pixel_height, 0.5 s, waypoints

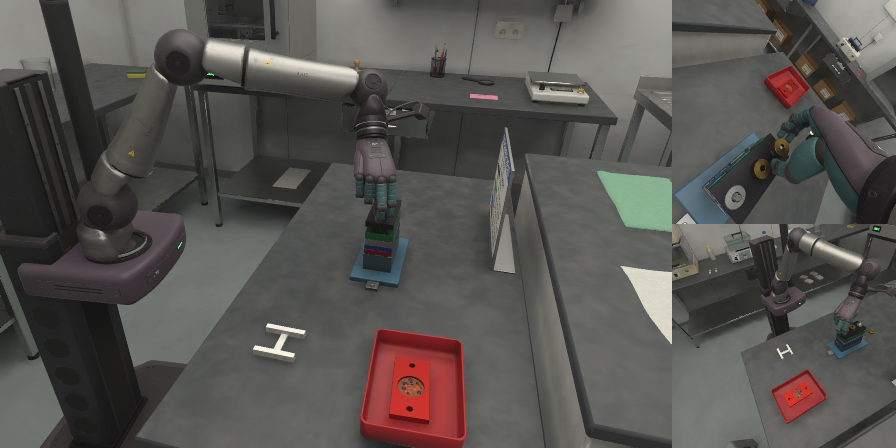R 93 428 820, 0 100 0, 10 0 -99, 34, tips 15 23 124, 23 72 126, 6 72 125, -10 40 63, -22 40 56. Base. Camera 573, 1 49 87, 100 -1 0

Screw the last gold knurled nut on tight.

R385187174500460500510t500495500i500505499m500505500r500501503l500500503 B500500500
